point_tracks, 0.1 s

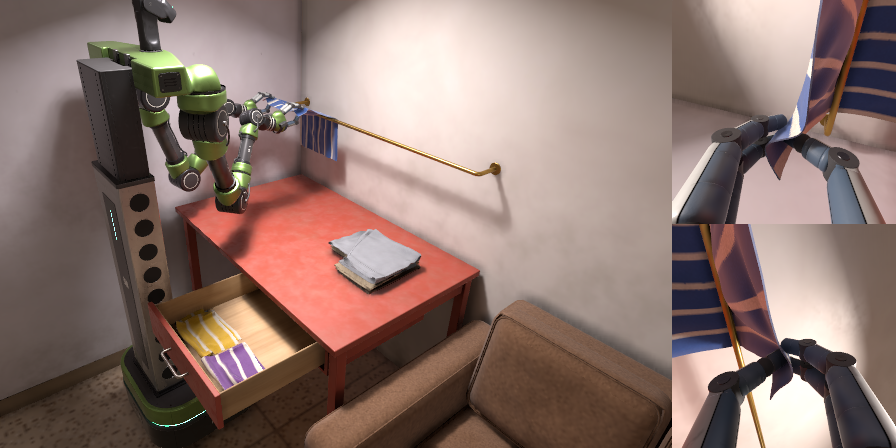R -152 -484 1949, 74 -55 39, -22 -74 -63, 0, tips 0 -4 141, 12 5 144, -12 5 145. L -296 -569 2098, 74 -55 39, 21 74 64, 0, tips 0 3 141, 12 -5 144, -12 -5 144. Base. Camera 1747, 4 -88 -47
0: (276.6, 121.6, 1.902)
1: (299.5, 110.5, 1.956)
2: (298.3, 106.3, 1.943)
3: (0.000, -0.004, 0.141)
4: (0.012, 0.005, 0.144)
5: (-0.012, 0.005, 0.145)
10: (248.5, 109.8, 2.051)
11: (270.6, 99.9, 2.104)
12: (269.3, 95.8, 2.092)
13: (0.000, 0.003, 0.141)
14: (0.012, -0.005, 0.144)
15: (-0.012, -0.005, 0.144)
base: (0.000, 0.000, 0.000)

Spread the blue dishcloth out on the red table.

0: (276.5, 113.1, 1.886)
1: (299.7, 102.2, 1.939)
2: (298.4, 97.8, 1.927)
3: (0.000, 0.010, 0.134)
4: (0.012, -0.008, 0.138)
5: (-0.012, -0.008, 0.138)
10: (248.2, 101.9, 2.035)
11: (270.5, 92.1, 2.088)
12: (269.2, 88.0, 2.075)
13: (0.000, -0.011, 0.133)
14: (0.012, 0.007, 0.138)
15: (-0.012, 0.007, 0.138)
